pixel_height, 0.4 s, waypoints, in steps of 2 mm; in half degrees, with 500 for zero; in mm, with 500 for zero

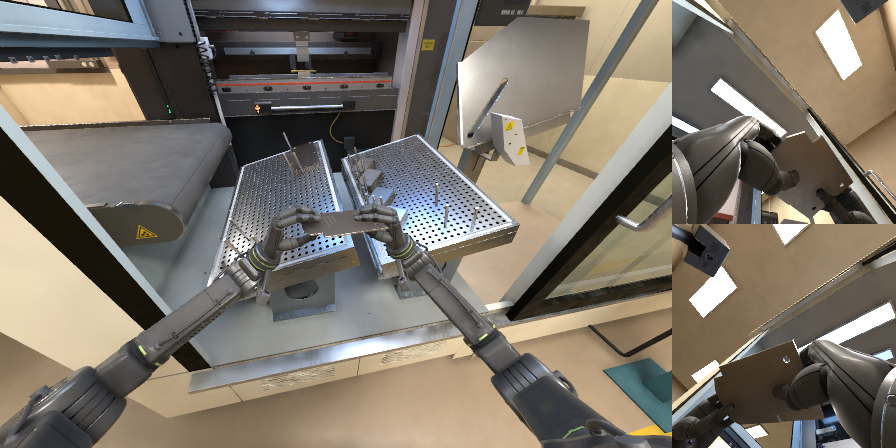R 46 275 363, -96 -26 4, 26 -96 -3, 0, tips 13 35 103, 18 45 105, 3 42 105, -11 41 101, -22 39 91. L -39 269 341, 97 -15 21, 16 98 -5, 15, tips 12 -24 104, 18 -53 105, 3 -51 105, -10 -51 102, -23 -54 92. Camera 1283, 0 62 79, 100 0 0

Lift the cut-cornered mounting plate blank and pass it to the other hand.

R358219504500500500500t500534478i497475485m501489494r501496499l501499499 L318223507499500500487t500494500i500507500m500508500r500509500l500509500
